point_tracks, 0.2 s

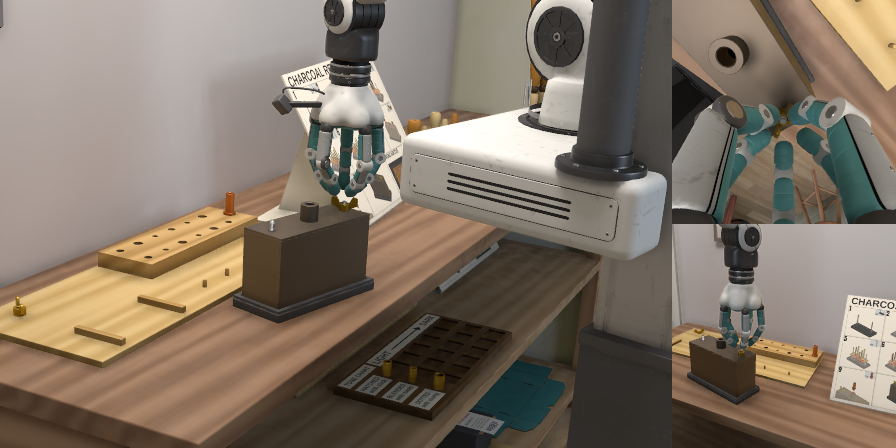R 11 -60 1648, -6 96 29, 62 -19 76, 24, tips 0 -20 147, 19 -7 147, 12 16 147, -12 16 146, -19 -7 147. Base. Camera 580, 6 -96 -29
0: (347.2, 101.9, 1.613)
1: (333.0, 184.8, 1.631)
2: (351.3, 179.9, 1.665)
3: (0.000, -0.020, 0.147)
4: (0.019, -0.007, 0.147)
5: (0.012, 0.016, 0.147)
6: (-0.012, 0.016, 0.146)
7: (-0.019, -0.007, 0.147)
base: (0.000, 0.000, 0.000)

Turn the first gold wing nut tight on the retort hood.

0: (347.5, 102.5, 1.613)
1: (339.3, 186.6, 1.627)
2: (345.9, 179.5, 1.668)
6: (-0.012, 0.015, 0.146)
7: (-0.018, -0.007, 0.146)
